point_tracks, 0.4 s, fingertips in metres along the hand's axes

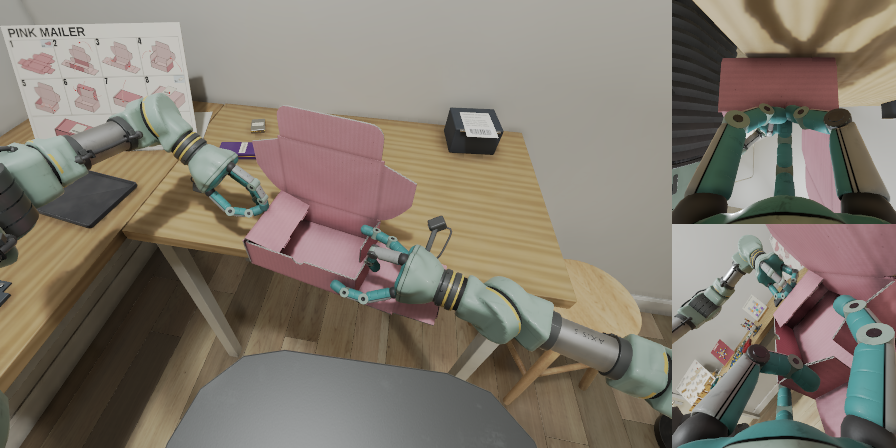R 28 45 561, -88 -34 34, 11 55 83, 92, tips 0 27 98, 63 30 149, -55 33 148. L -147 -32 646, 72 64 27, 5 -43 90, 0, tips 0 9 142, 4 -2 140, -8 -3 143. Base. Head 8 48. Camera 1339, 0 -67 -75
0: (419.8, 277.2, 0.520)
1: (349.2, 232.1, 0.515)
2: (353.6, 264.3, 0.607)
3 thumb: (0.000, 0.027, 0.098)
4 index: (0.063, 0.030, 0.149)
5 middle: (-0.055, 0.033, 0.148)
10: (209.5, 164.6, 0.614)
11: (261.1, 204.9, 0.655)
12: (258.6, 208.8, 0.637)
13 thumb: (0.000, 0.009, 0.142)
14 index: (0.004, -0.002, 0.140)
15 middle: (-0.008, -0.003, 0.143)
base: (0.000, 0.000, 0.000)
head: (0.140, 0.839)

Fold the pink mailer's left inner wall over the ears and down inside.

0: (419.8, 278.8, 0.525)
1: (350.0, 232.7, 0.519)
2: (353.9, 267.5, 0.613)
4 index: (0.065, 0.046, 0.146)
5 middle: (-0.052, 0.033, 0.149)
10: (210.8, 168.7, 0.623)
11: (261.8, 208.1, 0.663)
12: (259.2, 212.0, 0.645)
13 thumb: (0.000, 0.005, 0.141)
14 index: (-0.002, 0.001, 0.139)
15 middle: (0.002, 0.002, 0.139)
